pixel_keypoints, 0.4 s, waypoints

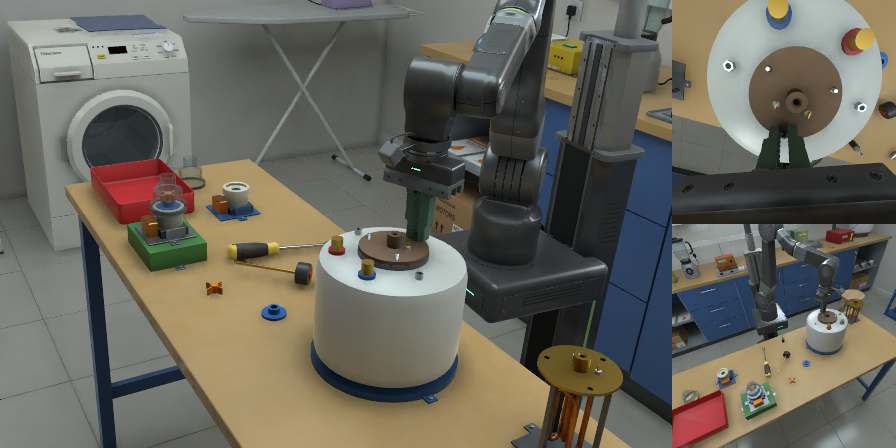R 125 10 1154, -5 91 42, -80 -29 53, 9. Camera 698, 5 -91 -42

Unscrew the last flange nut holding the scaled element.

R588398501593515498567504503
